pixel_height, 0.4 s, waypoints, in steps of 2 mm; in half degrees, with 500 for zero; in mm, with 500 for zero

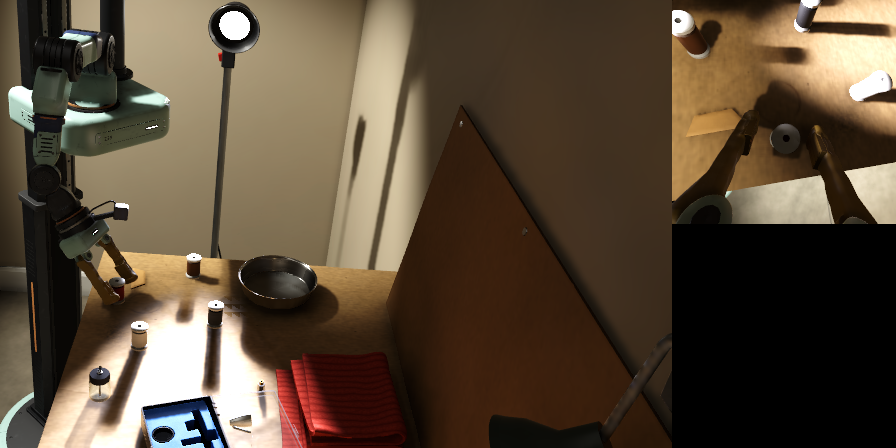R -280 808 1164, 59 80 -14, -23 0 -97, 56. Camera 1741, 7 48 88, 99 -14 0

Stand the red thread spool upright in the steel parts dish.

R117284467500500500459
